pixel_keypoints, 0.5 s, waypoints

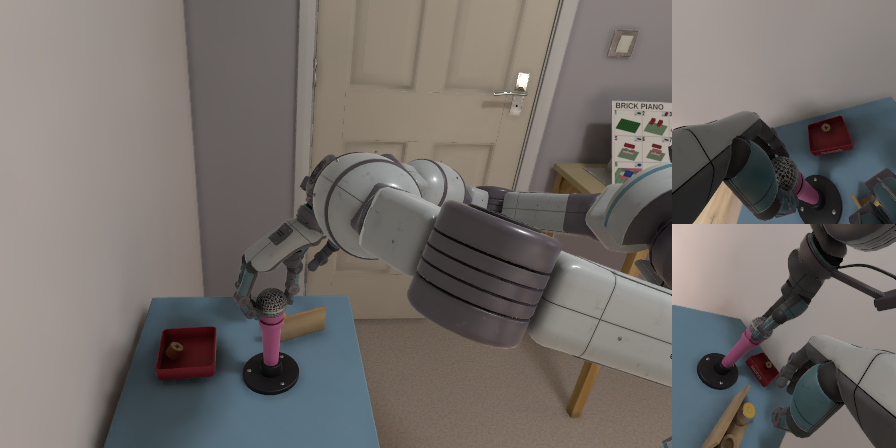R -67 84 1107, -44 77 46, -78 -7 -63, 31, tips 21 33 153, 33 84 154, 9 84 154. L -122 142 969, -6 88 47, 85 -20 49, 48, tips 20 -23 153, 30 -91 154, 6 -91 154. Camera 781, 6 -87 -48

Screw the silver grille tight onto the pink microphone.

R491492501476558501457557501t500500500i500500500m500500500 L436528502448616479422605527t505484498i500509499m501506499
